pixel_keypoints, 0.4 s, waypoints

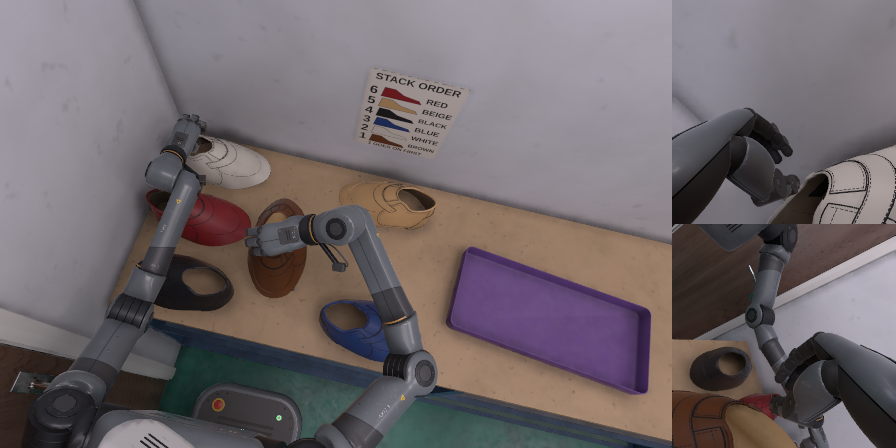R -162 44 987, -46 3 89, -87 19 -45, 17, tips 17 29 124, 25 63 124, 6 63 124, -14 63 121. L -396 -254 1243, -5 -19 98, -25 95 17, 25, tips 17 -26 123, 25 -68 125, 6 -68 124, -15 -69 121. Camera 1221, 9 -39 -92

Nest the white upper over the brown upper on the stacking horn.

R452527490441523493423529489t500497500i500505500m500504500r500505500 L353368512363378510365360511t500499500i500502500m500501500r500502500
